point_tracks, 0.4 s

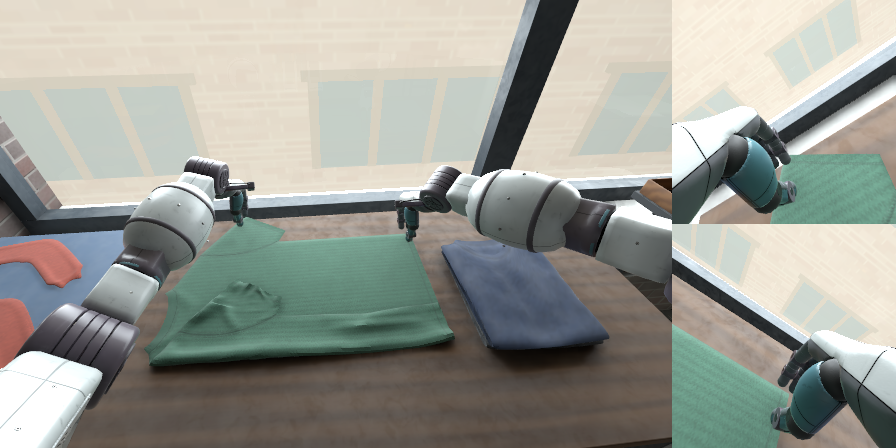R 212 17 948, 0 76 65, -9 -64 76, 34, tips 21 31 153, 30 85 155, 6 85 154. L -301 -24 997, 0 76 65, 9 64 -76, 29, tips 22 -35 153, 30 -82 154, 6 -86 154. Base. Head -5 40. Camera 1474, 0 -77 -64
0: (412.1, 196.1, 0.870)
1: (408.1, 234.8, 0.927)
2: (403.5, 223.1, 0.968)
3: (0.021, 0.031, 0.153)
4: (0.030, 0.085, 0.155)
5: (0.006, 0.085, 0.154)
10: (231.7, 183.3, 0.919)
11: (238.6, 220.3, 0.978)
12: (240.7, 210.6, 1.015)
13: (0.022, -0.035, 0.153)
14: (0.030, -0.082, 0.154)
15: (0.006, -0.086, 0.154)
base: (0.000, 0.000, 0.000)
head: (-0.088, 0.699)

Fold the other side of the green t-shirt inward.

0: (411.0, 199.3, 0.878)
1: (407.4, 237.5, 0.935)
2: (403.0, 225.7, 0.976)
3: (0.021, 0.030, 0.153)
5: (0.006, 0.086, 0.155)
10: (233.7, 186.0, 0.929)
11: (240.3, 222.9, 0.987)
12: (242.5, 212.5, 1.027)
13: (0.021, -0.031, 0.153)
14: (0.030, -0.084, 0.154)
15: (0.006, -0.084, 0.154)
